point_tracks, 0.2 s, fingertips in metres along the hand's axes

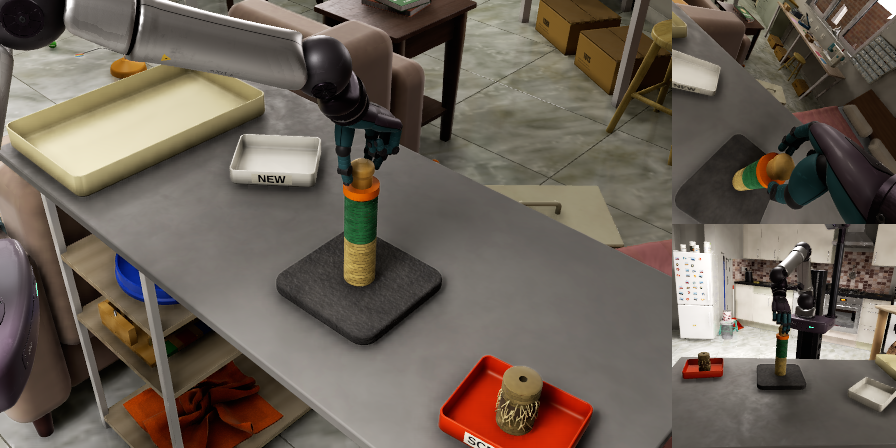R 37 -84 1192, -1 81 58, 61 -46 65, 46, tips 15 16 124, 23 77 125, 7 77 125, -10 41 66, -21 39 59. Base. Camera 889, 0 -80 -60
0: (362.0, 93.8, 1.122)
1: (346.2, 175.9, 1.171)
2: (372.2, 157.7, 1.214)
3 thumb: (0.015, 0.016, 0.124)
4 index: (0.023, 0.077, 0.125)
5 middle: (0.007, 0.077, 0.125)
6 ring: (-0.010, 0.041, 0.066)
7 little: (-0.021, 0.039, 0.059)
base: (0.000, 0.000, 0.000)

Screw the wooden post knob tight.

0: (362.7, 92.8, 1.118)
1: (360.7, 177.2, 1.164)
2: (360.4, 153.0, 1.217)
6 ring: (-0.010, 0.041, 0.065)
